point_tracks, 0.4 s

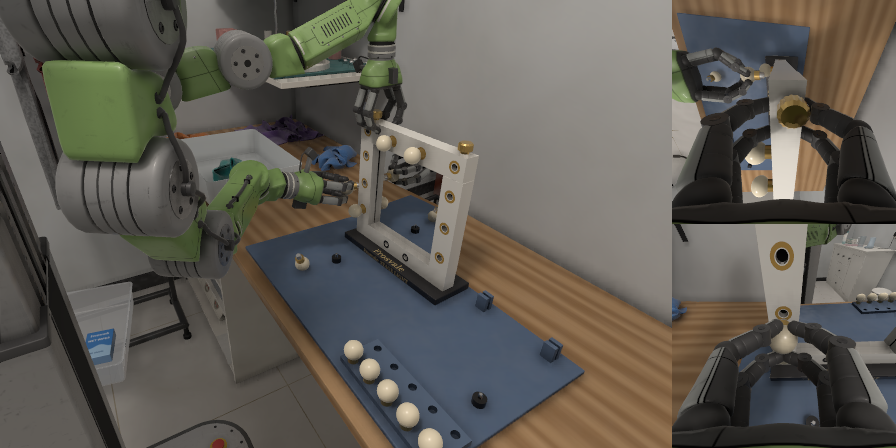R 20 -86 1024, 79 -1 62, 57 41 -71, 3, tips 21 -8 144, 18 12 146, -18 4 143, -18 -6 143. L 101 -228 973, 2 86 52, 83 -31 47, 26, tips 19 23 144, 18 -19 143, -18 -19 143, -18 23 144. Base. Camera 1391, 2 -87 -50
0: (302.4, 185.4, 0.949)
1: (340.5, 186.1, 1.032)
2: (346.0, 189.5, 1.015)
3: (0.021, -0.008, 0.144)
4: (0.018, 0.012, 0.146)
5: (-0.018, 0.004, 0.143)
6: (-0.018, -0.006, 0.143)
10: (380.0, 71.2, 0.911)
11: (386.0, 123.0, 0.984)
12: (370.5, 126.9, 0.962)
13: (0.019, 0.023, 0.144)
14: (0.018, -0.019, 0.143)
15: (-0.018, -0.019, 0.143)
16: (-0.018, 0.023, 0.144)
base: (0.000, 0.000, 0.000)

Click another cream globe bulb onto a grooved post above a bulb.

0: (310.4, 181.8, 0.969)
1: (349.1, 185.2, 1.046)
2: (353.4, 188.2, 1.031)
3: (0.018, 0.015, 0.130)
4: (0.018, -0.025, 0.122)
5: (-0.018, -0.025, 0.123)
6: (-0.018, 0.023, 0.124)
10: (379.7, 78.7, 0.920)
11: (382.9, 130.2, 0.989)
12: (372.3, 132.9, 0.974)
13: (0.019, -0.017, 0.122)
14: (0.018, 0.028, 0.110)
15: (-0.018, 0.027, 0.110)
16: (-0.018, -0.028, 0.109)
